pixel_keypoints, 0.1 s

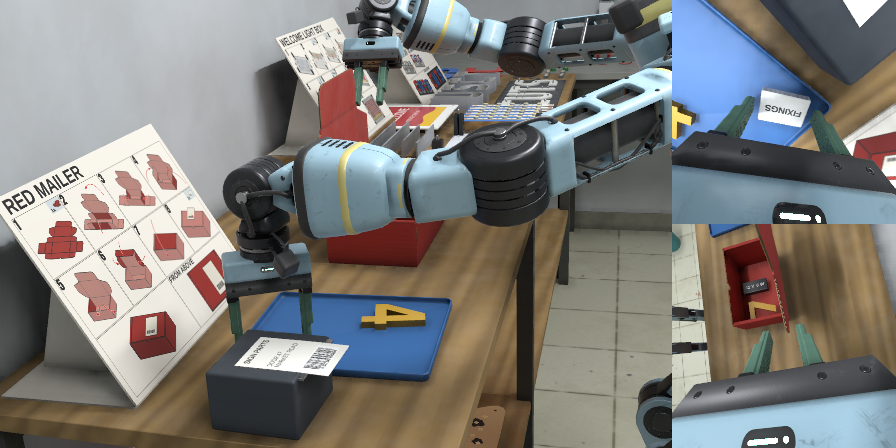R 63 -245 1729, -10 96 -27, -96 -2 29, 34. L -84 151 1186, 7 95 31, -98 12 -15, 79. Base. Camera 541, -6 -95 -31

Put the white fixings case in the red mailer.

R537229500 L429559505401691505474674505 B500500500
